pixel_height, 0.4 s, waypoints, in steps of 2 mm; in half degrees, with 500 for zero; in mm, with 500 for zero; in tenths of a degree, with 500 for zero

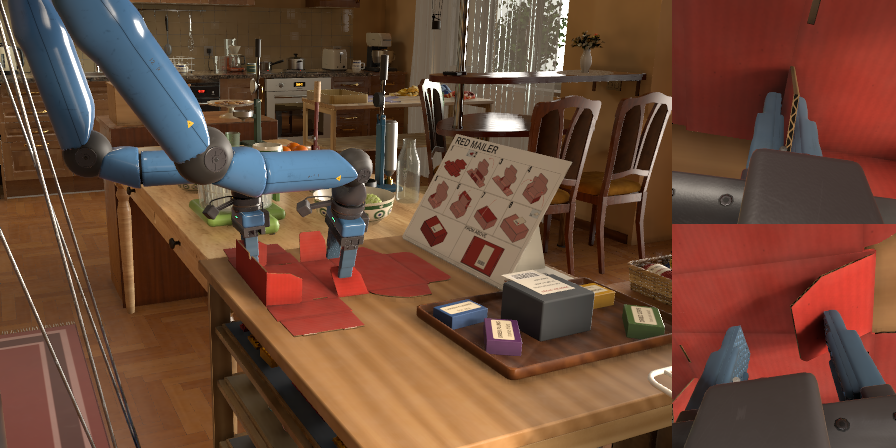R 12 476 1429, -11 95 28, 35 30 -89, 60. L -185 513 1540, 5 100 2, 40 0 -92, 7. Base. Camera 1310, 0 27 96, 100 -1 0

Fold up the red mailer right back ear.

R337268408508500503499 L249265393500500501540 B500500500
